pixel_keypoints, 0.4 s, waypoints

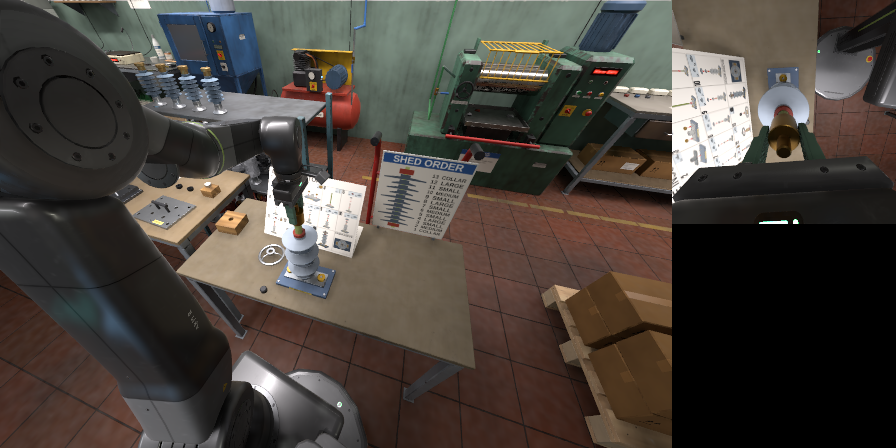R -112 -27 631, 0 71 71, -26 68 -68, 40. Base. Head -62 45. Camera 763, 0 -71 -71

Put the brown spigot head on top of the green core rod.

R454431504463476498457493509 B500500500 E502500
